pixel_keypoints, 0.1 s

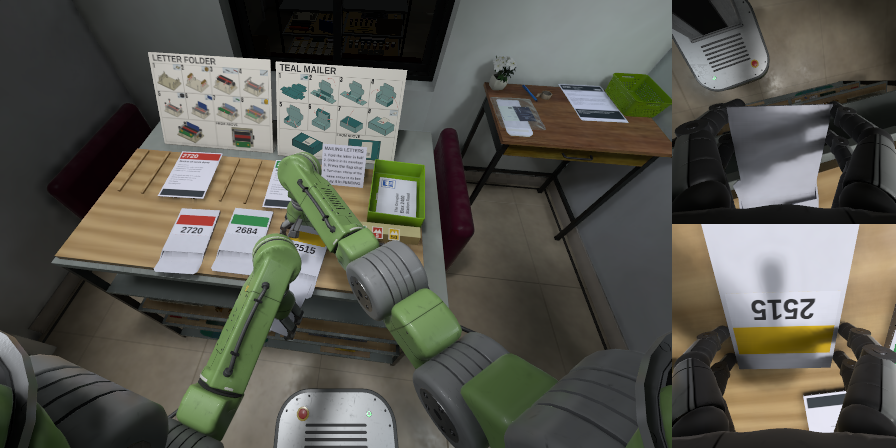R -78 33 830, 0 57 82, -97 -21 14, 120, tips 18 -68 146, 18 68 146, -18 68 146, -18 -68 146. L -155 229 690, -20 66 72, -92 -37 8, 91, tips 18 55 147, 18 -52 147, -18 -52 147, -18 54 147. Base. Head 0 55. Camera 730, 0 -57 -82

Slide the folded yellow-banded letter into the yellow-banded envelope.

R468478501492523502452510499t500502500i500495501m500495501r500503501 L439601510419626508454649510t500493500i500507501m500507501r500492500 B500500500
